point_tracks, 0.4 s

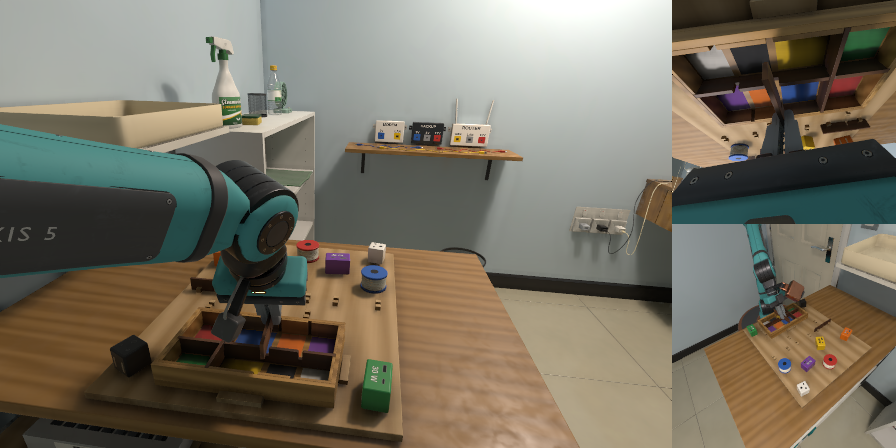R -96 136 522, -3 66 75, -100 -3 -1, 4. Camera 402, 3 -93 -37
0: (259.4, 268.3, 0.433)
1: (278.4, 314.2, 0.522)
2: (262.3, 313.8, 0.522)

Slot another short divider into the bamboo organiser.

0: (252.7, 278.6, 0.424)
1: (276.5, 323.8, 0.512)
2: (263.2, 322.4, 0.515)
